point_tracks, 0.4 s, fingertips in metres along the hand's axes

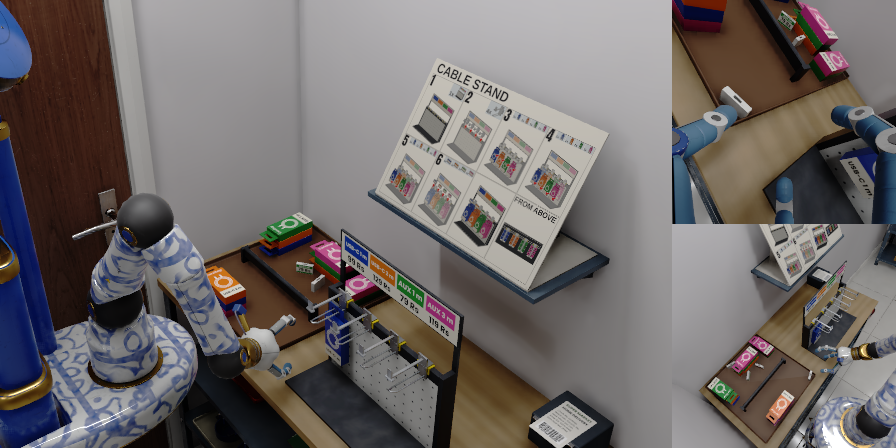R -130 261 1818, 30 1 95, 95 9 -30, 96, tips 0 -56 147, 49 28 147, -48 28 147. Base. Camera 1290, 0 -84 -54
0: (253.8, 349.3, 1.704)
1: (251.2, 338.7, 1.836)
2: (300.3, 345.6, 1.800)
3 thumb: (0.000, -0.056, 0.147)
4 index: (0.049, 0.028, 0.147)
5 middle: (-0.048, 0.028, 0.147)
base: (0.000, 0.000, 0.000)

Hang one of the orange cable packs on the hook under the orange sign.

0: (259.3, 301.7, 1.768)
1: (237.0, 316.8, 1.878)
2: (288.2, 312.2, 1.884)
